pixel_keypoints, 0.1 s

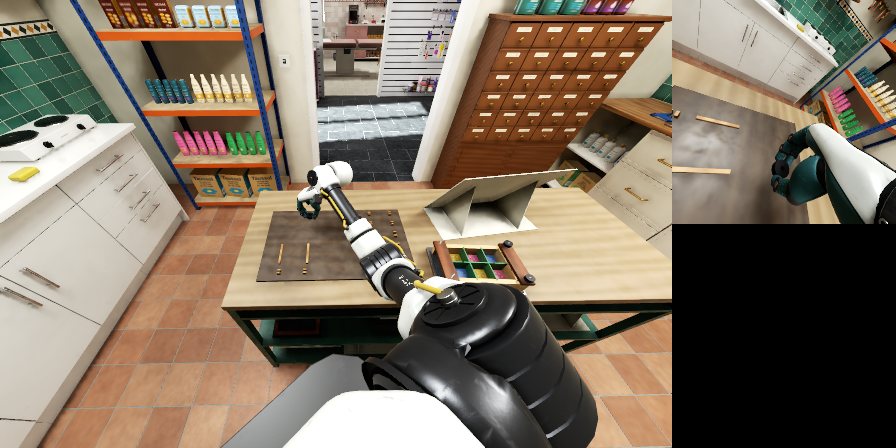R -96 -34 834, 0 69 72, -91 -29 28, 19, tips 15 30 124, 24 63 125, 6 64 125, -10 43 56, -22 41 51. Base. Head -40 46. Camera 693, 0 -69 -72

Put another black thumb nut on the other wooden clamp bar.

R483440511488480513483479505t501512497i499494498m500494498r500501500l501499501
